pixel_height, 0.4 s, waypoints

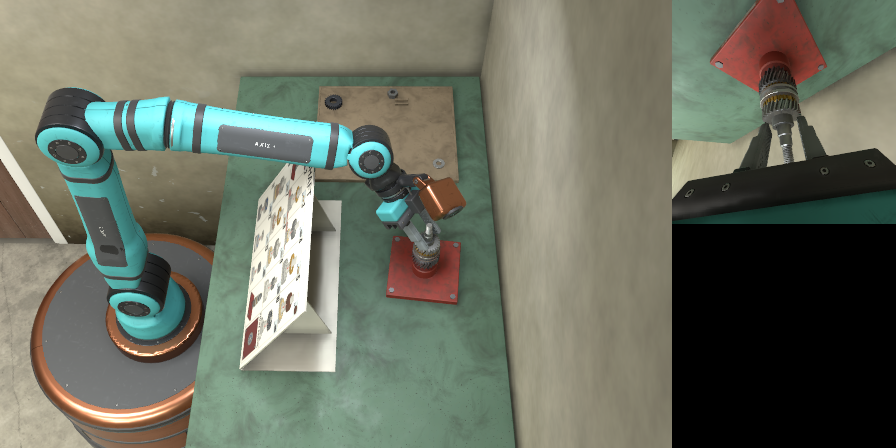R 140 1260 810, 52 78 -36, 57 0 82, 37. Base. Camera 1399, -3 83 56, 100 4 0

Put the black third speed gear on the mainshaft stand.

R424232145500500500505 B500500500
